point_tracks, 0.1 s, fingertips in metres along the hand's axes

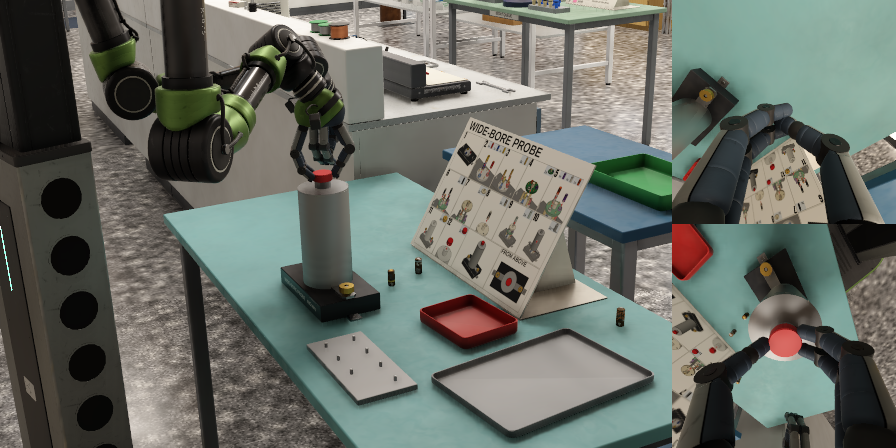R -24 -98 1719, 5 93 37, -100 5 1, 28, tips 0 -23 144, 12 22 146, -12 22 146. L -19 -137 1979, 5 94 34, 41 -33 85, 0, tips 0 -2 141, 12 0 144, -12 2 144. Base. Camera 1511, -5 -94 -34
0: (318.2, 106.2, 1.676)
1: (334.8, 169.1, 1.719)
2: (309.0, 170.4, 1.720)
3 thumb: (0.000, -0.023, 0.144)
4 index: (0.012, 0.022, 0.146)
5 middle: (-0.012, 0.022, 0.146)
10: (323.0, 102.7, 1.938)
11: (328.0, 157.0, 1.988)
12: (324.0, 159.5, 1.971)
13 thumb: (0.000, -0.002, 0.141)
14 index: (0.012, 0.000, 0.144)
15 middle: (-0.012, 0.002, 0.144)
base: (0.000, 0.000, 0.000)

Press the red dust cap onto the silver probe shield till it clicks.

0: (318.2, 111.5, 1.678)
1: (330.7, 174.4, 1.722)
2: (312.9, 175.2, 1.722)
3 thumb: (0.000, -0.004, 0.138)
4 index: (0.012, 0.006, 0.141)
5 middle: (-0.012, 0.006, 0.141)
10: (323.1, 102.8, 1.938)
11: (328.1, 157.0, 1.988)
12: (324.1, 159.6, 1.971)
13 thumb: (0.000, -0.022, 0.126)
14 index: (0.012, 0.018, 0.133)
15 middle: (-0.012, 0.020, 0.133)
